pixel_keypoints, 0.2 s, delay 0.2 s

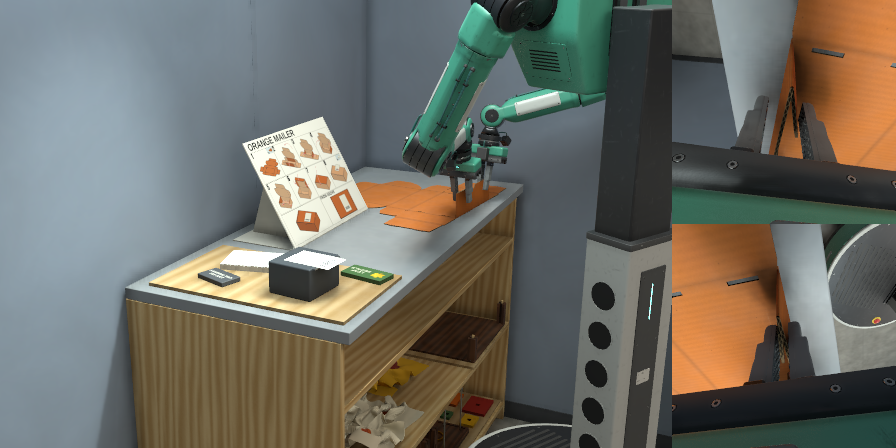R 440 -115 2635, -13 99 11, 83 17 -53, 9. L 362 -77 2518, 13 88 47, -84 -16 52, 30. Base. Camera 730, 0 -95 -30

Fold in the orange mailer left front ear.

R650382500641440499647443501 L622402500621458498629459502 B500500500
